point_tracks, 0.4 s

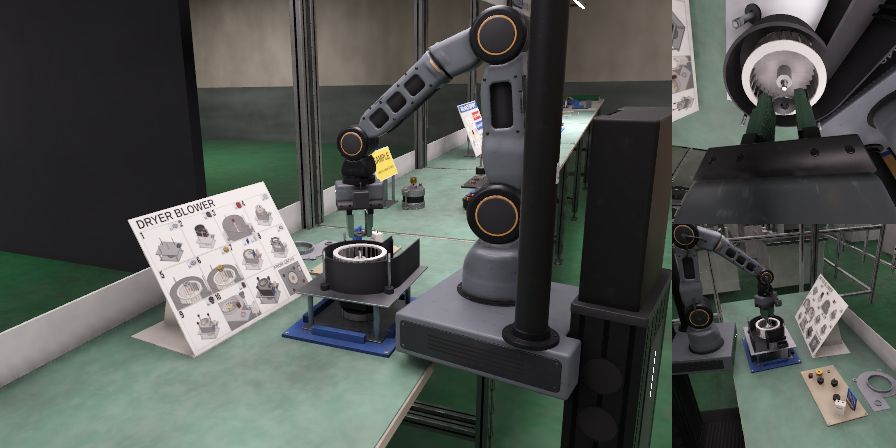R 50 12 1253, 3 96 27, 100 -5 6, 26. Base. Camera 550, -3 -96 -26
0: (357.6, 173.2, 1.220)
1: (347.7, 229.1, 1.251)
2: (369.3, 228.1, 1.254)
base: (0.000, 0.000, 0.000)

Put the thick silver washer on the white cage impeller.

0: (357.5, 181.3, 1.223)
1: (353.9, 236.7, 1.255)
2: (363.2, 236.2, 1.256)
